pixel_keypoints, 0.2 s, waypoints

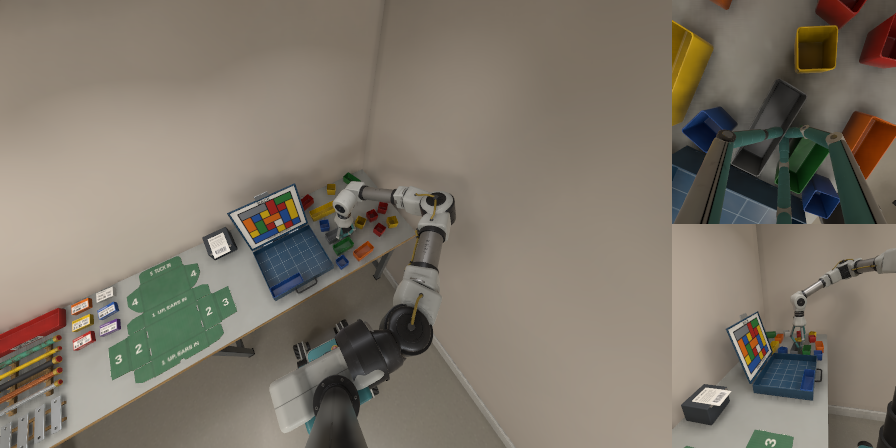R 36 57 1222, 0 49 87, 51 75 -43, 0, tips 0 -8 199, 4 3 199, -5 3 198. Base. Head -25 60. Camera 1981, 0 -49 -87

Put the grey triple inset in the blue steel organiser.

R507498499504511502508520497t500516494i481488490m520489491 B500500500
